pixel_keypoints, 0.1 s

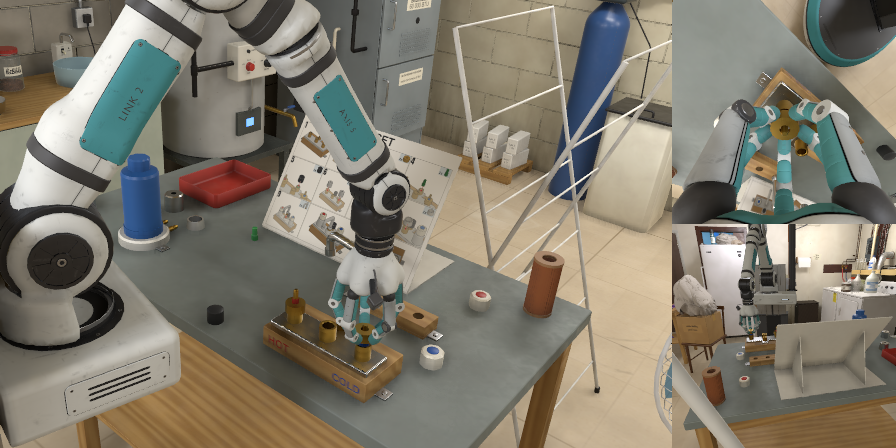R 48 171 1112, -6 89 45, -59 -40 71, 30, tips 0 -22 147, 22 -7 147, 14 20 146, -14 19 147, -21 -7 147. Base. Camera 1609, 6 -89 -45

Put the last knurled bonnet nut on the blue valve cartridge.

R534571505534673510521656500t500512494i485506492m491486491r509486492l516506491
